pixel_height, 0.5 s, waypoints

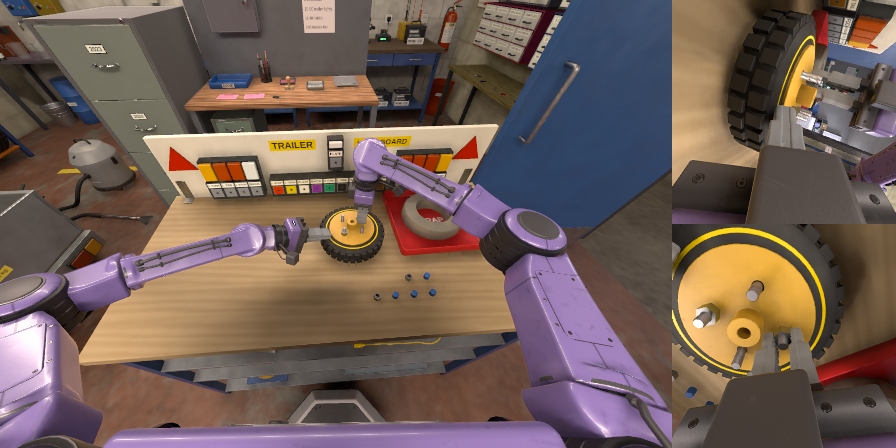R 80 495 476, 0 100 0, 19 0 98, 16. L -31 502 415, 85 36 39, 33 -93 15, 0. Base. Head -1 48. Camera 569, 0 74 67, 100 0 0

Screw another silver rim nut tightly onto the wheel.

R360216073500559500484 L324234061499500501501 B500500500
